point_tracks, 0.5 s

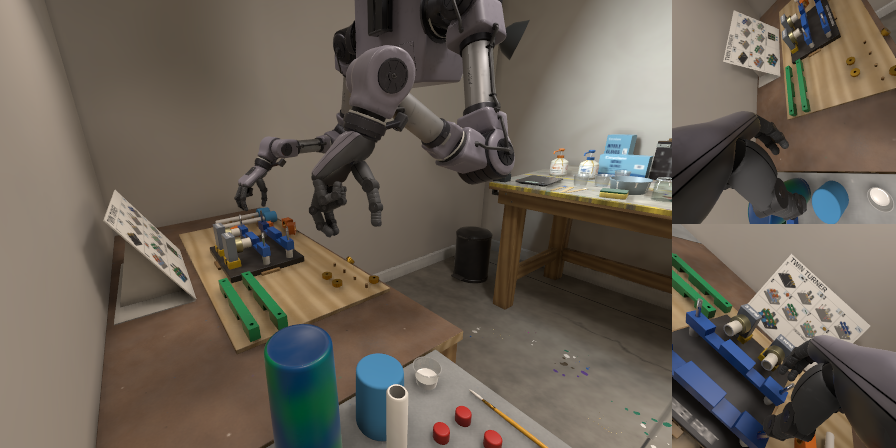R -297 -68 1172, 4 95 32, -77 23 -60, 57, tips 15 11 124, 24 83 126, 5 83 125, -11 40 66, -27 38 59. L 27 -1 521, 21 98 -3, 85 -20 -49, 65, tips 15 -7 125, 24 -86 125, 5 -87 125, -11 -40 66, -27 -37 60. Base. Camera 466, -5 -95 -32
0: (249.1, 171.1, 1.133)
1: (262.8, 202.1, 1.195)
2: (243.3, 206.3, 1.149)
3: (0.015, 0.011, 0.124)
4: (0.024, 0.083, 0.126)
5: (0.005, 0.083, 0.125)
6: (-0.011, 0.040, 0.066)
7: (-0.027, 0.038, 0.059)
10: (335.7, 149.9, 0.524)
11: (375.4, 216.8, 0.500)
12: (329.4, 227.2, 0.542)
13: (0.015, -0.007, 0.125)
14: (0.024, -0.086, 0.125)
15: (0.005, -0.087, 0.125)
16: (-0.011, -0.040, 0.066)
17: (-0.027, -0.037, 0.060)
base: (0.000, 0.000, 0.000)

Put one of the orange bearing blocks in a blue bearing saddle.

0: (231.5, 172.2, 1.211)
1: (244.6, 201.0, 1.276)
2: (227.0, 205.4, 1.222)
7: (-0.027, 0.038, 0.058)
10: (335.8, 150.0, 0.523)
11: (375.6, 216.9, 0.499)
12: (329.5, 227.4, 0.541)
13: (0.015, -0.007, 0.124)
14: (0.024, -0.086, 0.126)
15: (0.005, -0.088, 0.125)
16: (-0.011, -0.040, 0.065)
